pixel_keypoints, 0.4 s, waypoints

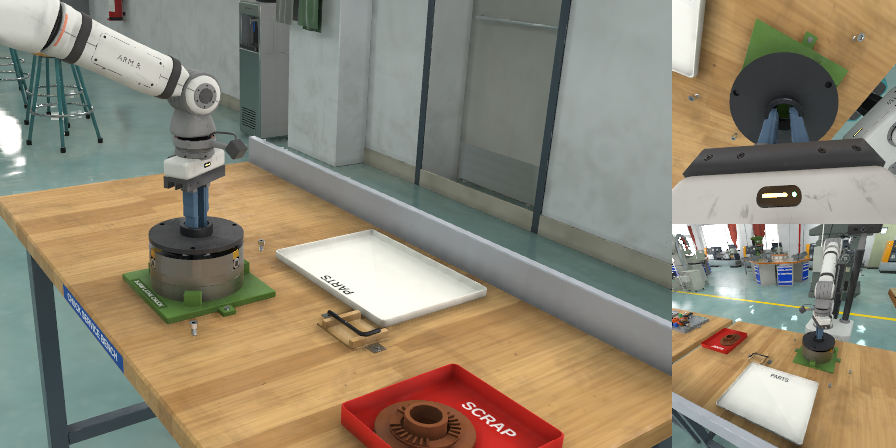R -237 -2 1294, -4 94 35, -42 30 -86, 16. Camera 580, 4 -94 -35

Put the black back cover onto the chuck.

R359401502370496507351510496
